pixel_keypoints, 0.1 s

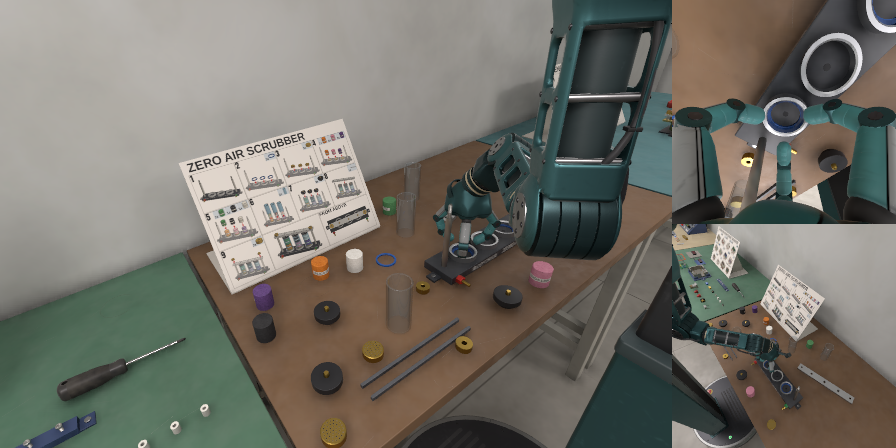R 283 50 804, 8 84 53, 65 36 -67, 49, tips 0 -32 137, 29 16 137, -28 16 137. Base. Camera 1336, -8 -84 -53

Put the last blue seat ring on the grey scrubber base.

R633445481611508485642528479t500500500i500500500m500500500 B500500500
